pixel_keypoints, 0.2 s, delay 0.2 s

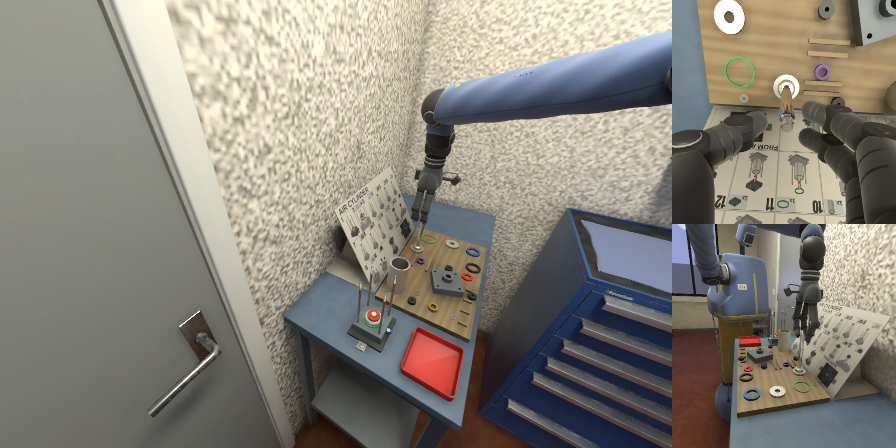R 305 -35 849, 1 83 56, -54 48 -69, 32, tips 0 -28 177, 15 27 178, -15 27 178. Base. Camera 618, 0 -83 -56

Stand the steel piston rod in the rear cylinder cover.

R592437500586480494584487506t500507500i500492500m500492500
